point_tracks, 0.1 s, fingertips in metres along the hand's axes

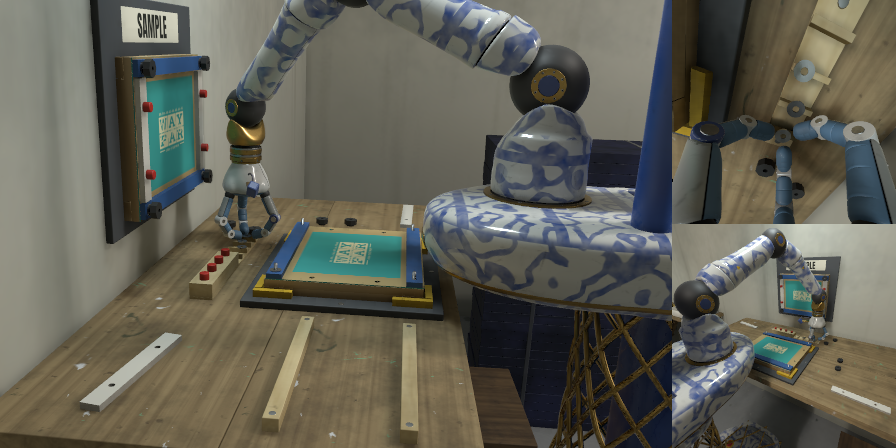R -175 25 1281, -3 96 27, -97 -10 23, 24, tips 0 -20 132, 17 10 133, -17 10 133. Base. Camera 384, 3 -96 -27
0: (244.9, 175.5, 1.249)
1: (255.8, 237.2, 1.276)
2: (234.6, 234.8, 1.286)
3 thumb: (0.000, -0.020, 0.132)
4 index: (0.017, 0.010, 0.133)
5 middle: (-0.017, 0.010, 0.133)
base: (0.000, 0.000, 0.000)

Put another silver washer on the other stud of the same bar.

0: (244.9, 176.2, 1.249)
1: (255.3, 237.8, 1.276)
2: (234.8, 235.5, 1.286)
3 thumb: (0.000, -0.019, 0.133)
4 index: (0.016, 0.009, 0.133)
5 middle: (-0.016, 0.009, 0.133)
